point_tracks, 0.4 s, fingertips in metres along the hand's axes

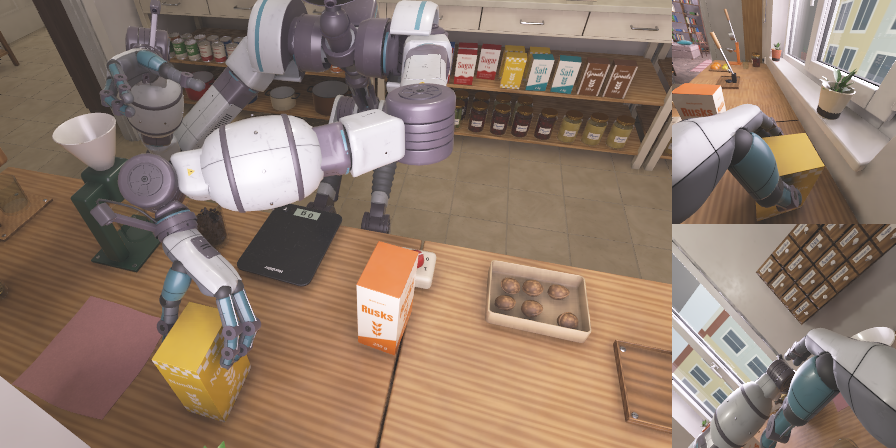R -314 -239 778, 76 54 -37, -62 41 -67, 119, tips 21 -14 152, 30 130 154, 6 130 155. L -200 179 634, -13 98 13, -96 -16 25, 80, tips 21 -7 153, 29 -107 155, 5 -107 155. Camera 697, -5 -72 -70
0: (123.5, 64.4, 0.822)
1: (193.9, 83.5, 0.825)
2: (125.6, 99.6, 0.732)
3 thumb: (0.021, -0.014, 0.152)
4 index: (0.030, 0.130, 0.154)
5 middle: (0.006, 0.130, 0.155)
10: (206.8, 265.5, 0.618)
11: (170.2, 336.6, 0.646)
12: (229.5, 352.3, 0.622)
13 thumb: (0.021, -0.007, 0.153)
14 index: (0.029, -0.107, 0.155)
15 middle: (0.005, -0.107, 0.155)

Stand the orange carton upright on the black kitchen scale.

0: (123.5, 64.3, 0.822)
1: (193.9, 83.4, 0.824)
2: (125.5, 99.5, 0.732)
10: (206.8, 262.8, 0.616)
11: (167.7, 333.6, 0.646)
12: (232.2, 350.5, 0.619)
13 thumb: (0.022, -0.002, 0.153)
14 index: (0.030, -0.113, 0.155)
15 middle: (0.006, -0.113, 0.155)
